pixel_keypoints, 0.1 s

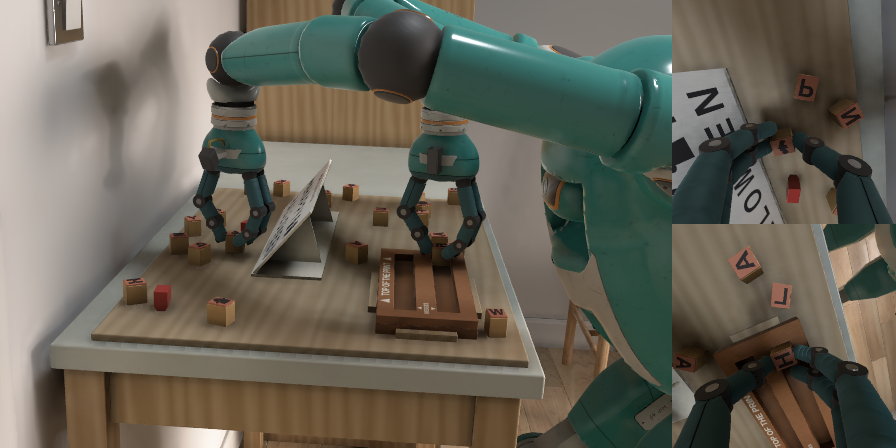R 135 26 1116, 0 96 26, 91 11 -39, 17, tips 0 -18 145, 12 17 147, -12 14 146. L -141 12 1177, -5 96 28, -92 -15 35, 17, tips 0 17 145, 12 -16 146, -12 -19 147. Base. Camera 382, 3 -96 -28

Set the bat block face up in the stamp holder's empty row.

R607393501594527498610530504t500503500i500495499m500500500 L397373498389501496403504500t500497499i500500500m500504499 B500500500
